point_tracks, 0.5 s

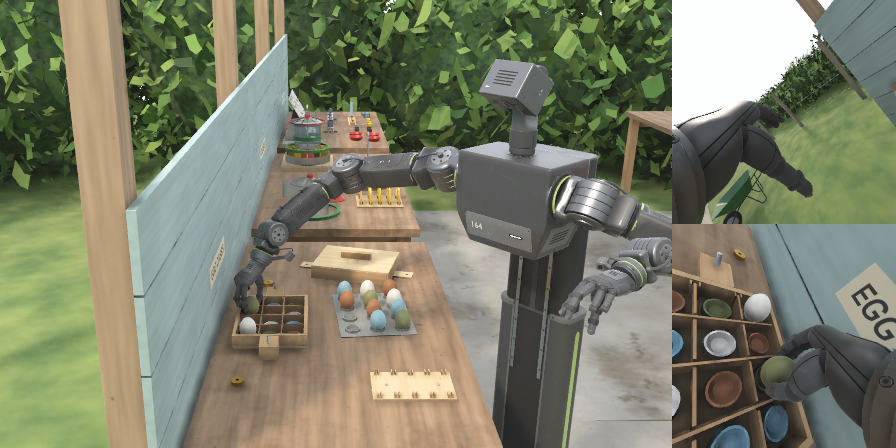R -233 218 1942, 0 95 31, -68 23 -70, 35, tips 12 15 105, 20 62 105, 5 62 105, -9 35 47, -18 34 43. L 432 172 1259, -47 88 -6, 66 40 64, 81, tips 13 11 103, 20 -89 104, 5 -90 105, -8 -34 56, -18 -32 50. Base. Camera 882, 0 -95 -32
0: (248.5, 261.6, 1.905)
1: (257.5, 299.5, 1.961)
2: (242.3, 305.6, 1.923)
3: (0.012, 0.015, 0.105)
4: (0.020, 0.062, 0.105)
5: (0.005, 0.062, 0.105)
6: (-0.009, 0.035, 0.047)
7: (-0.018, 0.034, 0.043)
10: (608.9, 260.3, 1.266)
11: (590.9, 328.6, 1.291)
12: (565.6, 311.1, 1.227)
13: (0.013, 0.011, 0.103)
14: (0.020, -0.089, 0.104)
15: (0.005, -0.090, 0.105)
16: (-0.008, -0.034, 0.056)
17: (-0.018, -0.032, 0.050)
base: (0.000, 0.000, 0.000)

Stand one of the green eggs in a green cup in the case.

0: (248.7, 264.9, 1.907)
1: (255.7, 303.5, 1.959)
2: (244.6, 308.0, 1.931)
3: (0.013, 0.029, 0.102)
4: (0.020, 0.055, 0.104)
5: (0.005, 0.055, 0.104)
7: (-0.018, 0.035, 0.042)
13: (0.013, 0.010, 0.103)
15: (0.006, -0.090, 0.105)
17: (-0.017, -0.032, 0.051)
